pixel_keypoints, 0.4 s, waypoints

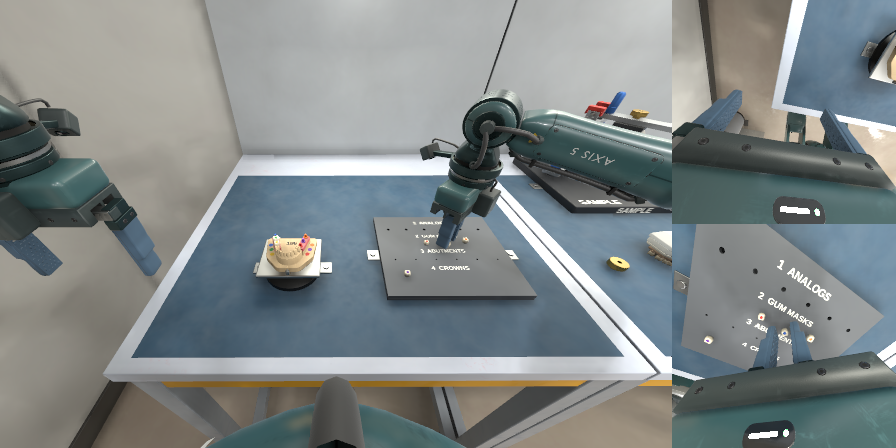R 203 24 464, 0 77 64, 72 -44 53, 18. L -276 45 295, 0 77 64, 100 0 0, 110. Base. Head 0 40. Camera 348, 0 -77 -64

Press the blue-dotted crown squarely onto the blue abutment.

R630436509603528507613514507 L179417499 B500500500
